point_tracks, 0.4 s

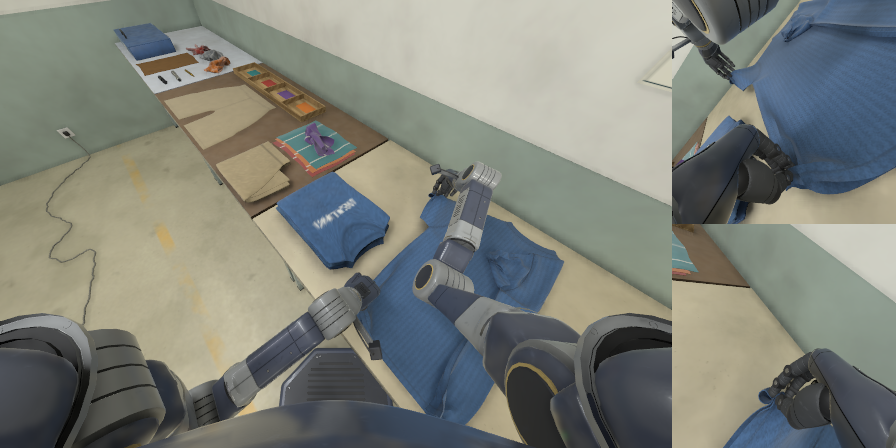R 368 -111 804, -9 49 87, 32 -81 49, 0, tips 15 46 121, 28 51 124, 5 54 125, -13 48 122, -28 50 109. L 68 215 625, -10 49 86, -76 52 -39, 0, tips 15 -46 122, 22 -55 127, 7 -46 124, -13 -47 121, -28 -49 109. Base. Head 0 54. Camera 1481, 0 -58 -81
0: (456.4, 168.7, 0.700)
1: (437.3, 194.2, 0.799)
2: (437.8, 190.1, 0.809)
3: (0.015, 0.046, 0.121)
4: (0.028, 0.051, 0.124)
5: (0.005, 0.054, 0.125)
6: (-0.013, 0.048, 0.122)
7: (-0.028, 0.050, 0.109)
10: (369.1, 290.1, 0.521)
11: (356.7, 302.5, 0.621)
12: (361.8, 297.8, 0.628)
13: (0.015, -0.046, 0.122)
14: (0.022, -0.055, 0.127)
15: (0.007, -0.046, 0.124)
16: (-0.013, -0.047, 0.121)
17: (-0.028, -0.049, 0.109)
base: (0.000, 0.000, 0.000)
head: (0.000, 0.950)

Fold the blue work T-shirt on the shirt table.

0: (481.5, 169.9, 0.644)
1: (454.6, 194.8, 0.746)
2: (455.1, 190.2, 0.755)
3: (0.019, 0.073, 0.106)
4: (0.019, 0.036, 0.117)
5: (0.005, 0.042, 0.119)
6: (-0.013, 0.047, 0.122)
7: (-0.028, 0.049, 0.109)
10: (382.2, 300.9, 0.492)
11: (363.7, 308.2, 0.595)
12: (369.0, 303.3, 0.603)
13: (0.020, -0.074, 0.105)
14: (0.019, -0.029, 0.115)
15: (0.005, -0.039, 0.119)
head: (0.002, 0.950)
